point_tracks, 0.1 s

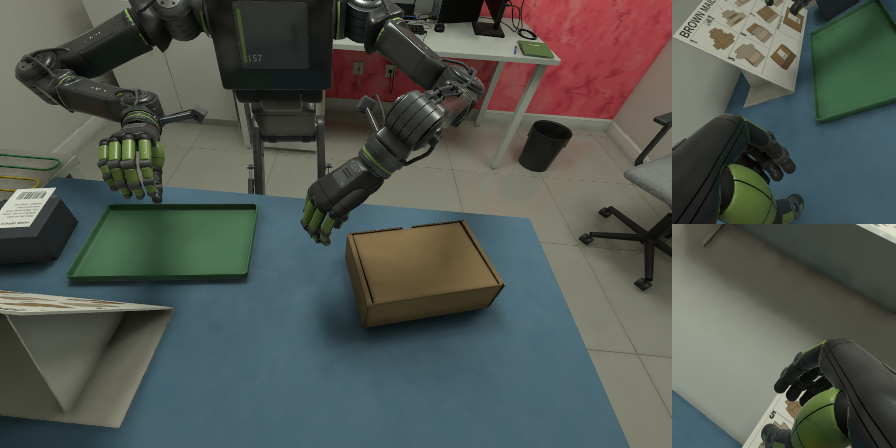R -294 -50 532, 23 97 -11, 20 -16 -97, 31, tips 15 24 124, 21 70 125, 4 70 125, -13 70 122, -27 73 109. L -14 1 581, -12 68 73, 91 -23 36, 20, tips 15 -29 124, 21 -64 125, 4 -65 125, -12 -65 122, -27 -67 109. Base. Camera 1367, 4 -68 -73
0: (138.6, 121.4, 0.545)
1: (155.9, 195.3, 0.556)
2: (145.3, 187.3, 0.507)
3: (0.015, 0.024, 0.124)
4: (0.021, 0.070, 0.125)
5: (0.004, 0.070, 0.125)
6: (-0.013, 0.070, 0.122)
7: (-0.027, 0.073, 0.109)
10: (334.6, 169.1, 0.493)
11: (337.2, 221.1, 0.588)
12: (316.0, 226.3, 0.574)
13: (0.015, -0.029, 0.124)
14: (0.021, -0.064, 0.125)
15: (0.004, -0.065, 0.125)
16: (-0.012, -0.065, 0.122)
17: (-0.027, -0.067, 0.109)
base: (0.000, 0.000, 0.000)

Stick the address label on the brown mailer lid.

0: (138.8, 121.8, 0.545)
1: (156.0, 195.8, 0.556)
2: (145.4, 187.9, 0.507)
3: (0.015, 0.023, 0.124)
10: (334.8, 169.6, 0.493)
11: (337.2, 221.5, 0.588)
12: (316.1, 226.8, 0.573)
14: (0.021, -0.064, 0.126)
base: (-0.012, -0.044, -0.004)
